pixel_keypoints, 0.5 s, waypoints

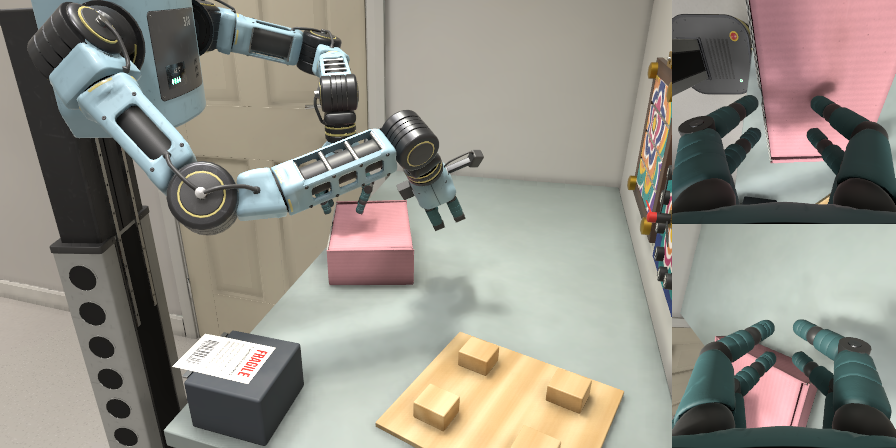R 197 -24 955, 41 45 80, 20 80 -56, 16, tips 18 -16 131, 19 16 131, -19 16 131, -19 -16 131. L 17 -40 1070, 6 92 40, 99 0 -14, 48, tips 19 32 131, 19 -32 131, -19 -32 131, -19 32 131. Base. Camera 517, -5 -91 -40

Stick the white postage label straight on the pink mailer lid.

R491457455542470439542504443t500499500i500502500m500502500r500498500 L512368519530455509502452521t500500500i500500500m500500500r500499500 B500499500
